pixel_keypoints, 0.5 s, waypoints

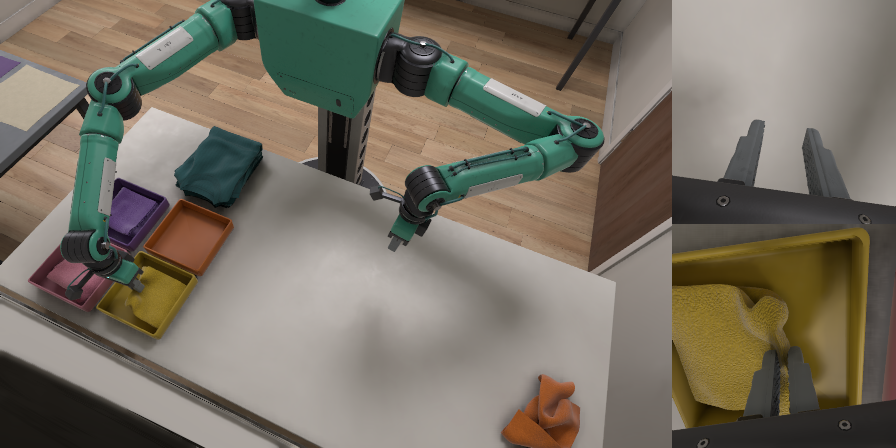R -520 162 1045, 11 55 83, -93 -23 28, 8. L 148 39 975, -16 53 83, 47 -70 54, 34. Base. Camera 1049, 4 -50 -86

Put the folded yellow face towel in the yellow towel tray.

R264539420292574433285570430 L575482500 B500500500
